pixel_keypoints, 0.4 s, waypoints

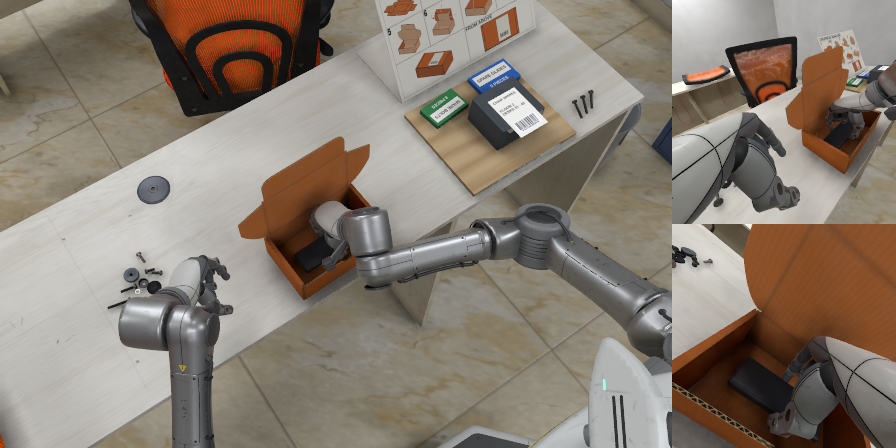R -17 38 1429, 1 47 88, -59 -71 38, 32, tips 13 15 134, 16 77 135, 7 48 68, -11 46 60. L -200 123 1247, 43 35 83, 19 86 -47, 31, tips 13 -18 134, 16 -83 136, 7 -47 80, -11 -44 71. Base. Camera 1302, -1 -47 -88

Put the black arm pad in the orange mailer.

R490485500499541499483511501t500499500i500501500m500500500r500500500 L350570500392620499388578501t500500500i500500500m500500499r500500498 B500500500
